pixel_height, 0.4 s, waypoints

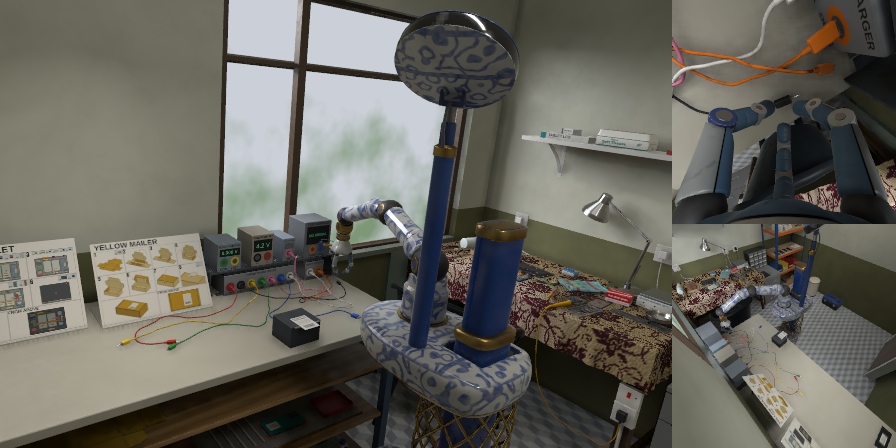R 78 758 2040, -3 100 5, 47 -2 88, 25, tips 0 -21 147, 17 10 147, -18 10 147. Base. Camera 818, 2 26 97, 100 -9 0

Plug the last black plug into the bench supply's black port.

R338278022500513500501t500500501i499500500m500500500 B500500500
